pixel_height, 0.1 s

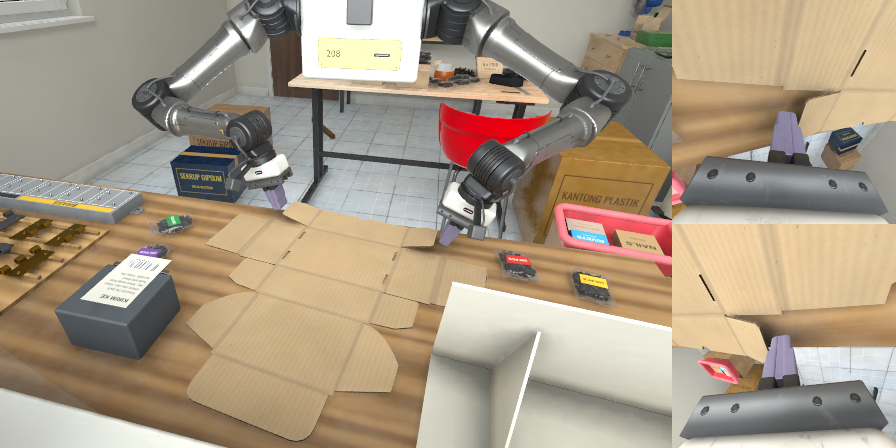R -129 451 800, 31 94 -11, -88 33 34, 0. L 230 451 663, -32 94 13, -88 -34 33, 0. Base. Camera 480, 0 54 84, 100 -1 0

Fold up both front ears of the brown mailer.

R280206017496500491500 L443240016502500510500 B500500500
